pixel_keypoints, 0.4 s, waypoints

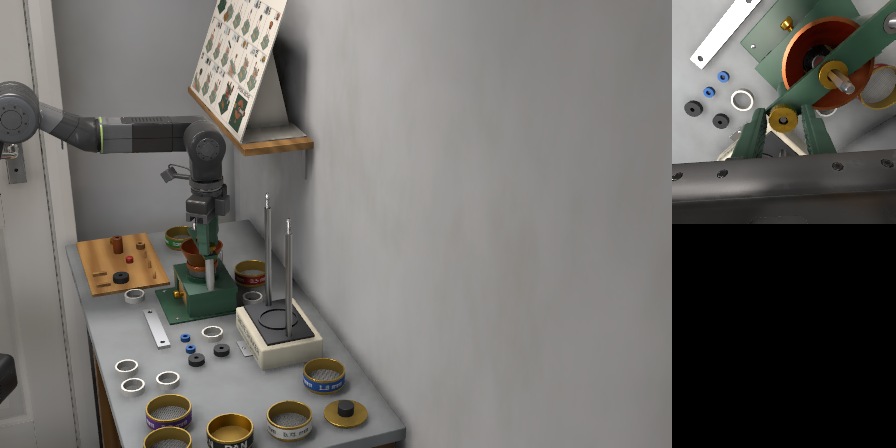R -267 43 1863, -3 91 42, 26 -40 88, 35. Base. Camera 989, 2 -91 -42

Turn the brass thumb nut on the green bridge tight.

R371450500368536502377522499 B500500500
